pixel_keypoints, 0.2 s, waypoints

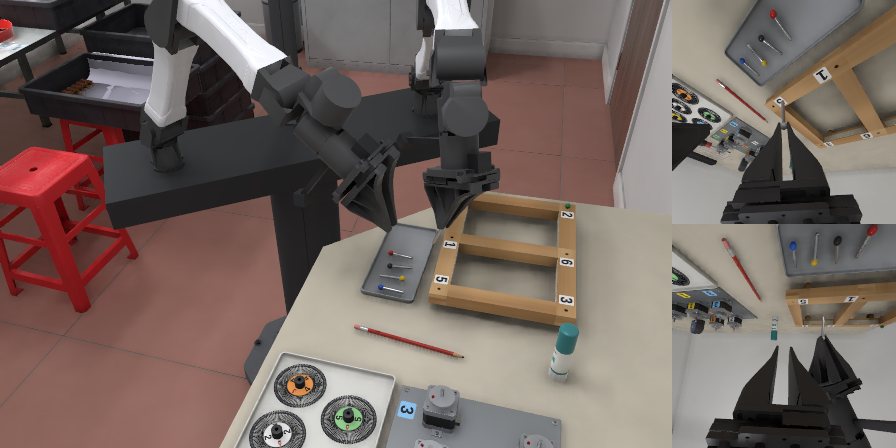R 78 -2 910, 73 68 -1, 53 -56 64, 15. L 170 -4 949, 9 97 22, 82 -20 53, 8. Camera 703, -5 -80 -60

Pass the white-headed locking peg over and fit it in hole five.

R487431471539525471549508468 L591396491609505483598511486
